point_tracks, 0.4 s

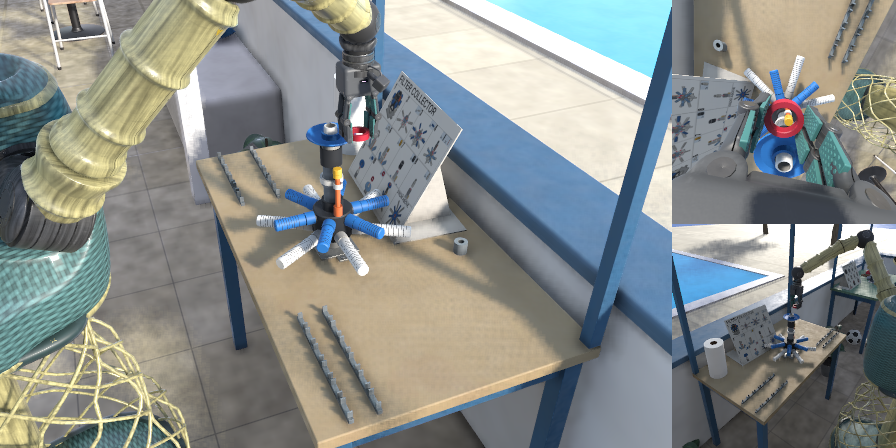R 47 -204 1365, 2 82 57, -93 22 -29, 44. Base. Camera 1775, -2 -82 -57
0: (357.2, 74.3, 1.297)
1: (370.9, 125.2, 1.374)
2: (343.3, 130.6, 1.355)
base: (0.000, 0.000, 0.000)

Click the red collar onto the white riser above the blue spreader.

0: (332.8, 54.3, 1.337)
1: (345.2, 105.2, 1.413)
2: (322.2, 109.3, 1.398)
